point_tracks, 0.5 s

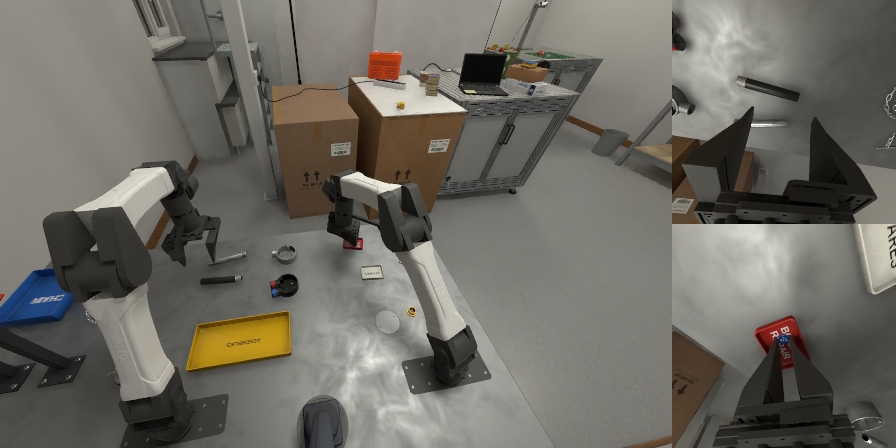R 68 65 857, 1 72 69, -28 66 -69, 15. L -381 102 675, 2 76 65, -99 13 -11, 75. Camera 650, 0 -73 -69
0: (356.2, 216.0, 0.774)
1: (355.5, 237.9, 0.869)
2: (353.3, 245.0, 0.845)
10: (178.3, 227.5, 0.597)
11: (179.3, 262.4, 0.670)
12: (215.3, 257.4, 0.680)

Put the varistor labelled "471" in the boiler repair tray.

0: (356.6, 211.6, 0.762)
1: (356.4, 233.5, 0.860)
2: (353.6, 242.4, 0.830)
